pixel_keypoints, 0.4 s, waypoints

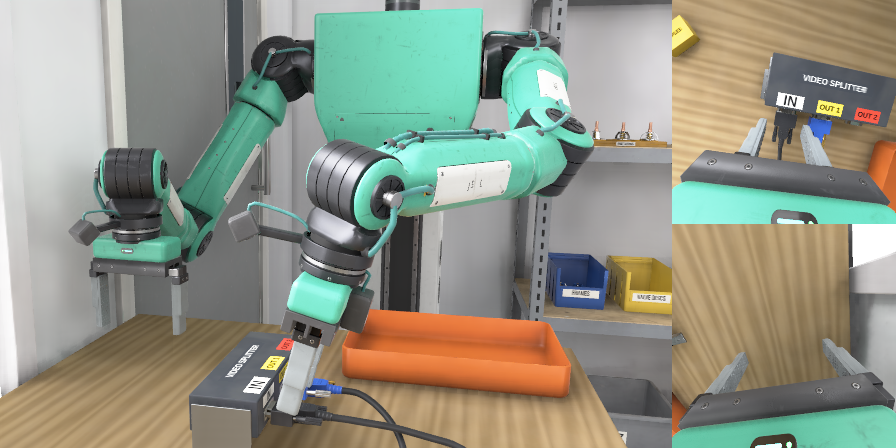R -277 137 821, -1 99 17, -97 -5 23, 110. L -38 159 571, -27 94 21, 17 -16 97, 50. Camera 343, 1 -99 -17

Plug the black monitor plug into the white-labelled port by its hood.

R301519500347649500265636500 L512476475488626504464680443
